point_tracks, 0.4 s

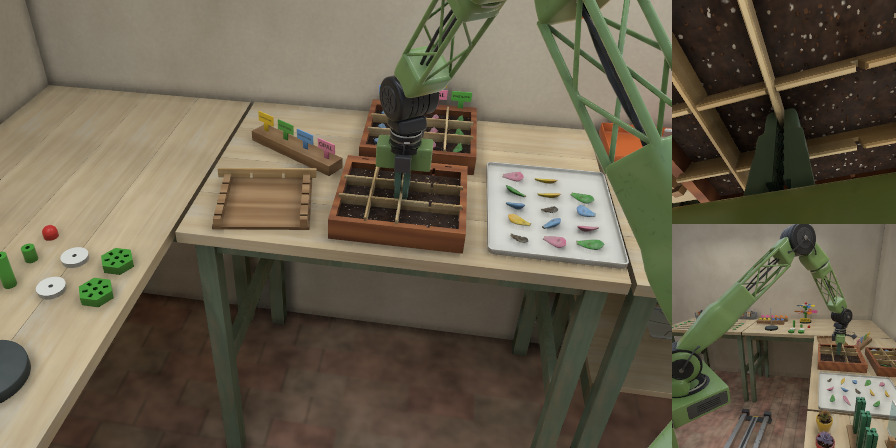R 139 -54 1402, -1 80 60, 98 11 -14, 4. Base. Camera 831, 1 -80 -60
0: (403.7, 149.2, 1.330)
1: (394.2, 197.2, 1.404)
2: (405.5, 198.4, 1.400)
base: (0.000, 0.000, 0.000)

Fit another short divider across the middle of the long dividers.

0: (403.8, 149.3, 1.330)
1: (390.0, 196.8, 1.405)
2: (409.7, 198.9, 1.399)
